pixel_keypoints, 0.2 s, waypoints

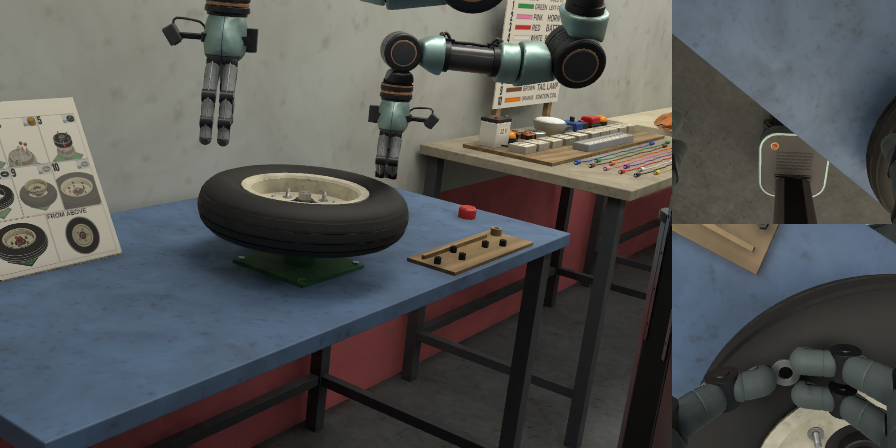R 96 -87 1673, -9 96 27, -14 25 -96, 8, tips 0 -13 130, 12 12 130, -12 12 130. L -157 -136 1221, -9 96 27, -1 -27 96, 126, tips 0 75 145, 12 -74 147, -12 -74 147. Base. Camera 528, 9 -96 -27

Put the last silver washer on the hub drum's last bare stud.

R535336478529431476526435481t500505497i500496498m500496498 L390218500 B500500500
